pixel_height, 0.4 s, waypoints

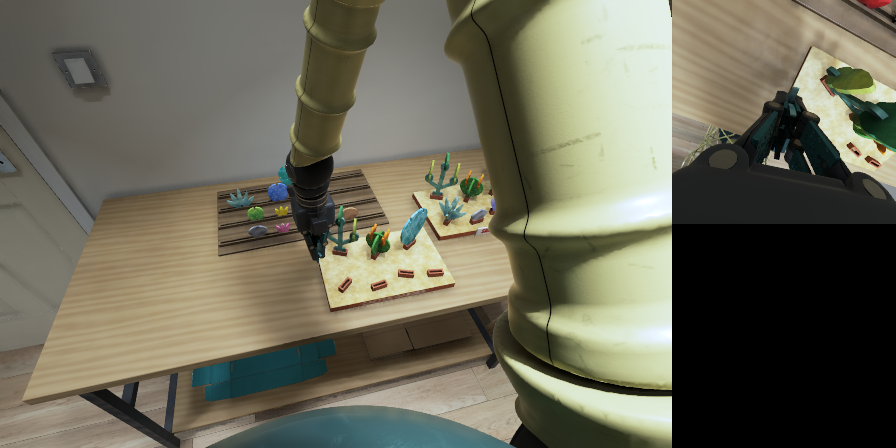R -48 578 497, 0 100 1, 94 0 35, 4. Base. Camera 701, 0 71 70, 100 0 0

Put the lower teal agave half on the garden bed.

R330248128500549501496 B500500500
